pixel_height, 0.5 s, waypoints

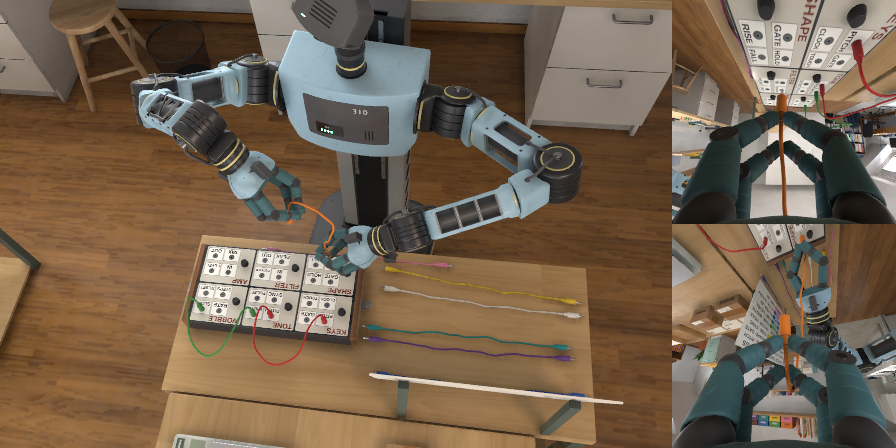R -153 955 556, 59 74 -32, 48 -1 88, 1, tips 19 -7 131, 19 11 131, -19 6 130, -19 -5 130. L -112 1201 583, -80 59 7, -7 2 -100, 1, tips 18 6 131, 19 -12 131, -19 -6 130, -19 5 130. Base. Camera 1383, -7 87 48, 100 8 0

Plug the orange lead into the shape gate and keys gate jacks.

R291261332500548500499t500509496i500486494m500489494r500511494 L322266138498488471499t500491496i500514494m500511494r500489494 B500500500
